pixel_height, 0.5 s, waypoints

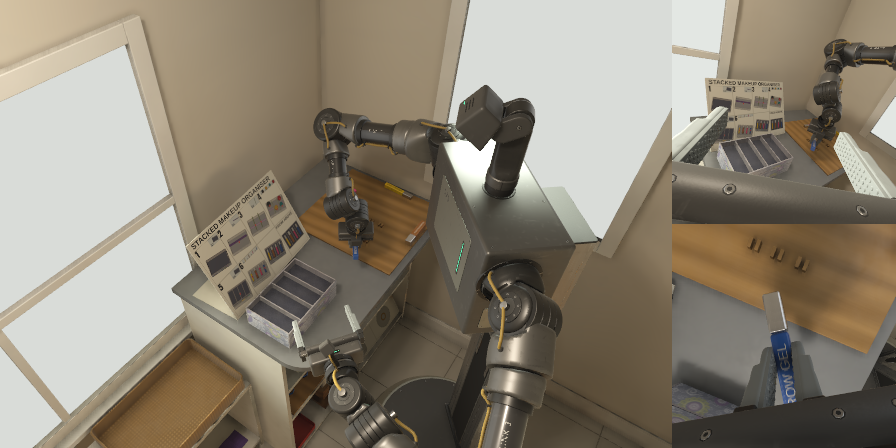R 67 1268 1185, 1 96 29, 100 -2 1, 17. L -28 955 665, -29 7 95, 95 -8 30, 110. Base. Camera 1381, 0 70 71, 100 0 0

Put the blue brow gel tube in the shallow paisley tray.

R328257112504435507492 L321319425 B500500500
